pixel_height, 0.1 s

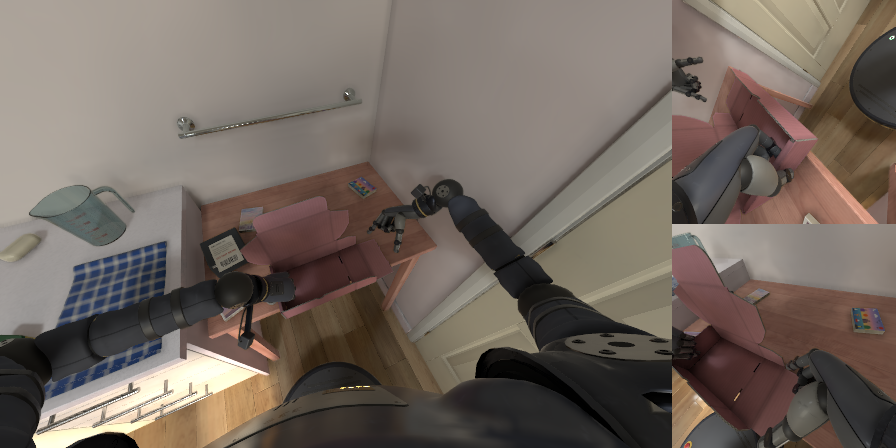R 142 572 390, -39 73 -55, -57 27 77, 70, tips 15 -12 123, 15 103 125, 6 43 75, -10 41 66, -21 39 60. L -170 653 240, -32 91 26, -93 -25 -25, 0, tips 16 -42 124, 16 -61 124, 6 -45 61, -11 -43 56, -22 -42 51. Base. Head -10 52. Camera 691, 0 79 62, 100 0 0

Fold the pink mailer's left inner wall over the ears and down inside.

R381238119500500500501t500500500i499503499m500500500r500500500l500500500 L278295036501505501500t492478488i504522491m500500502r500500500l500500500 B500500500
